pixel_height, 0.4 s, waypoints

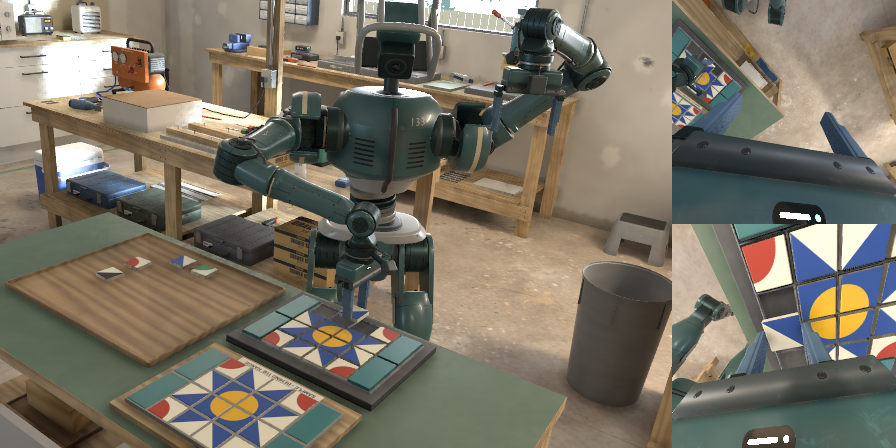R 89 690 1252, -1 100 1, -58 0 -82, 47. L 415 293 1354, 0 100 -1, 100 0 5, 110. Base. Camera 750, 3 37 93, 100 -7 0

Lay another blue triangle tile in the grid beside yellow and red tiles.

R364315050499501500495 L522126458501500500500 B500500500
